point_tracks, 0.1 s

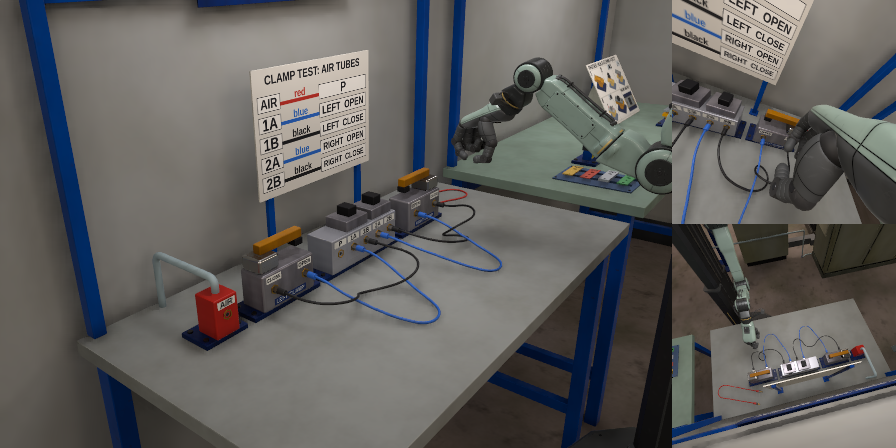R 339 -155 1559, -11 95 30, -55 -31 78, 11, tips 22 35 129, 23 78 130, 8 53 89, -13 48 80. Base. Camera 689, -2 -92 -38
0: (478.1, 113.6, 1.523)
1: (474.3, 162.8, 1.547)
2: (465.4, 159.9, 1.571)
3: (0.022, 0.035, 0.129)
4: (0.023, 0.078, 0.130)
5: (0.008, 0.053, 0.089)
6: (-0.013, 0.048, 0.080)
base: (0.000, 0.000, 0.000)

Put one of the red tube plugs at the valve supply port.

0: (477.3, 118.5, 1.527)
1: (473.5, 167.5, 1.551)
2: (464.7, 164.6, 1.575)
6: (-0.013, 0.048, 0.079)
